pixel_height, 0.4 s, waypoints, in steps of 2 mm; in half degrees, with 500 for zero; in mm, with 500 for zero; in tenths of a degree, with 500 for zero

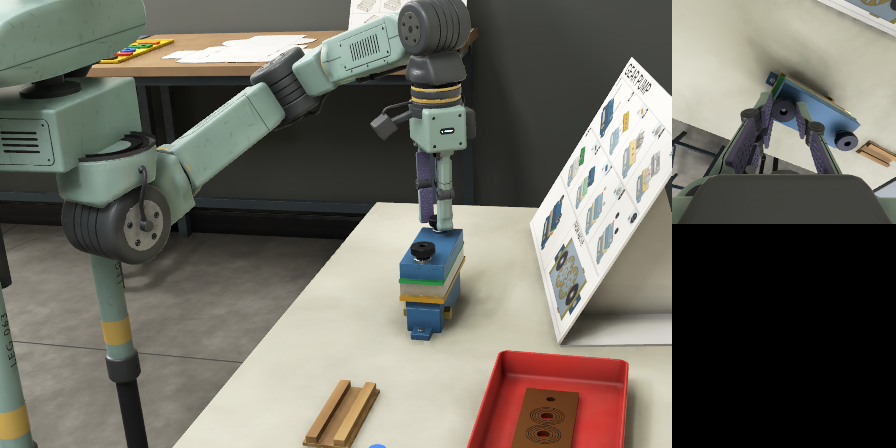R 109 426 1212, 0 100 0, 20 0 -98, 28. Base. Camera 1406, -2 34 94, 100 7 0

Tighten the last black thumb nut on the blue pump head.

R440211490500501500514 B500500500
